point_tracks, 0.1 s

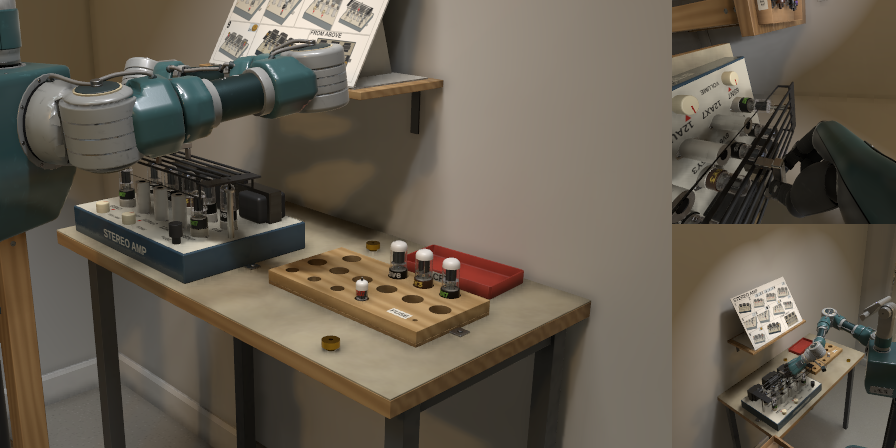R -321 -147 1638, 45 49 74, -76 -22 61, 0, tips 17 37 124, 16 59 126, 6 45 62, -10 42 57, -20 38 54. Base. Camera 1361, 1 -95 -31
0: (126.9, 108.6, 1.548)
1: (170.1, 146.7, 1.631)
2: (163.3, 145.0, 1.644)
3: (0.017, 0.037, 0.124)
4: (0.016, 0.059, 0.126)
5: (0.006, 0.045, 0.062)
6: (-0.010, 0.042, 0.057)
7: (-0.020, 0.038, 0.054)
base: (0.000, 0.000, 0.000)

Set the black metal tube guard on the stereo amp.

0: (126.8, 108.7, 1.549)
1: (170.0, 146.8, 1.632)
2: (163.2, 145.0, 1.644)
3: (0.021, 0.073, 0.105)
4: (0.024, 0.019, 0.103)
6: (-0.011, 0.043, 0.056)
7: (-0.020, 0.039, 0.054)
